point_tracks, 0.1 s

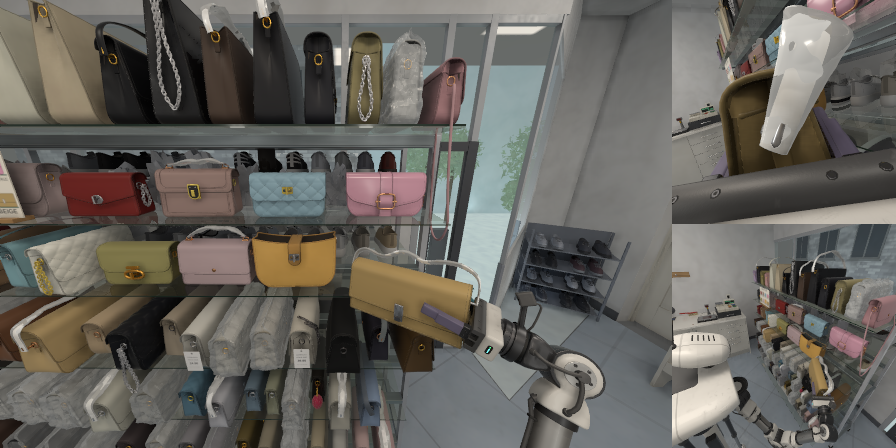R 203 160 472, -82 -37 45, 55 -25 80, 65. Base. Head 0 17. Camera 1498, 0 -96 -29
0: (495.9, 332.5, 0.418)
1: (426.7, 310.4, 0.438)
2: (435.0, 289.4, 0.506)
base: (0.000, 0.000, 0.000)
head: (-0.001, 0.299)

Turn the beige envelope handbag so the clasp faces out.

0: (487.0, 315.5, 0.465)
1: (426.8, 298.1, 0.474)
2: (429.9, 280.9, 0.538)
